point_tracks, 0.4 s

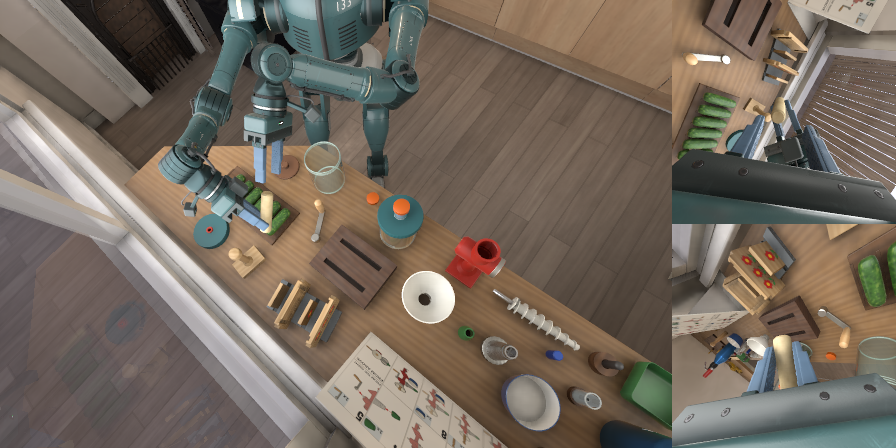R -174 -6 720, 64 53 55, -28 -51 81, 24. L -143 -111 653, -13 87 48, -33 42 -85, 54. Base. Camera 885, -14 -34 -93
0: (217.5, 190.1, 0.654)
1: (261.8, 225.2, 0.702)
2: (260.3, 215.7, 0.738)
10: (269.1, 112.6, 0.595)
11: (258.5, 176.2, 0.622)
12: (276.3, 166.5, 0.684)
base: (0.000, 0.000, 0.000)

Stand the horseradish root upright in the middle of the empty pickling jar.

0: (217.4, 191.1, 0.652)
1: (262.0, 225.7, 0.700)
2: (260.7, 216.9, 0.734)
10: (268.9, 112.5, 0.595)
11: (258.3, 176.2, 0.622)
12: (276.1, 166.4, 0.684)
